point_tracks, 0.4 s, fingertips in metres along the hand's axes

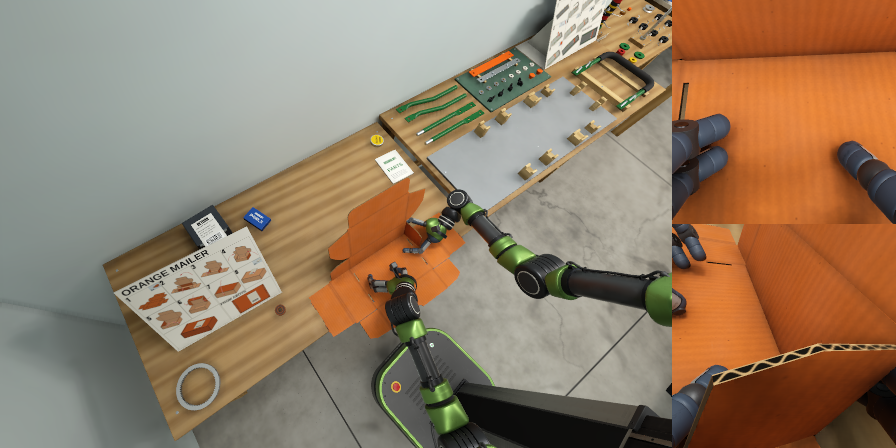R 245 53 1126, -94 28 21, -27 -96 6, 69, tips 0 -43 145, 12 44 146, -12 42 146. L 162 176 1074, -37 -14 92, 88 -37 30, 70, tips 0 44 145, 12 -42 146, -12 -44 147. Base. Camera 1885, 5 -41 -91
0: (435.2, 228.6, 1.101)
1: (405.6, 249.4, 1.124)
2: (398.7, 225.8, 1.129)
3 thumb: (0.000, -0.043, 0.145)
4 index: (0.012, 0.044, 0.146)
5 middle: (-0.012, 0.042, 0.146)
10: (401.2, 284.9, 0.964)
11: (392.2, 268.3, 1.087)
12: (370.7, 279.1, 1.060)
13 thumb: (0.000, 0.044, 0.145)
14 index: (0.012, -0.042, 0.146)
15 middle: (-0.012, -0.044, 0.147)
base: (0.000, 0.000, 0.000)

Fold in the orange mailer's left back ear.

0: (434.1, 230.2, 1.110)
1: (404.8, 250.6, 1.134)
2: (398.0, 228.2, 1.138)
3 thumb: (0.000, -0.045, 0.146)
4 index: (0.012, 0.035, 0.146)
5 middle: (-0.012, 0.043, 0.146)
10: (400.0, 286.3, 0.974)
11: (391.5, 270.0, 1.098)
12: (369.9, 281.4, 1.071)
13 thumb: (0.000, 0.045, 0.146)
14 index: (0.012, -0.043, 0.147)
15 middle: (-0.012, -0.045, 0.148)
